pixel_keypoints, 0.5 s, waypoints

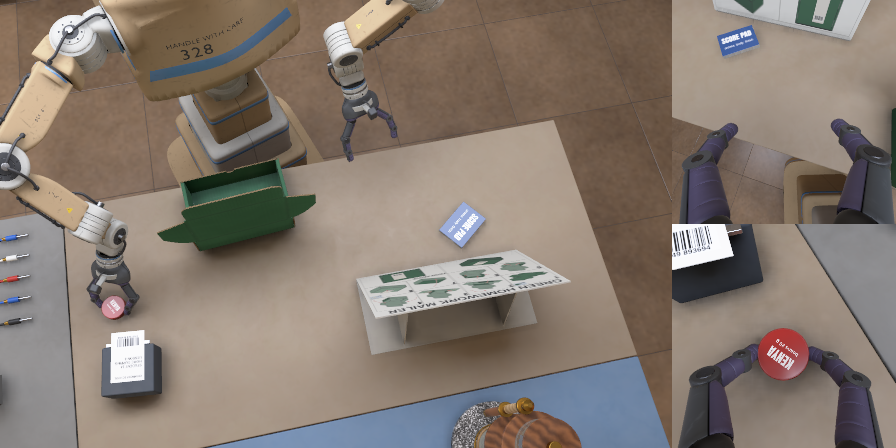R -548 203 1543, -15 80 59, -97 -24 7, 51, tips 0 -35 146, 0 33 146. L 89 -198 1561, 28 74 62, -86 47 -17, 110, tips 0 64 146, 0 -63 147. Base. Camera 1545, 1 -33 -94

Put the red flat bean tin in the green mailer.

R269541451288602455264598453t500517496i500478494 L522319500512398500557363500t500500500i500499500 B500500500
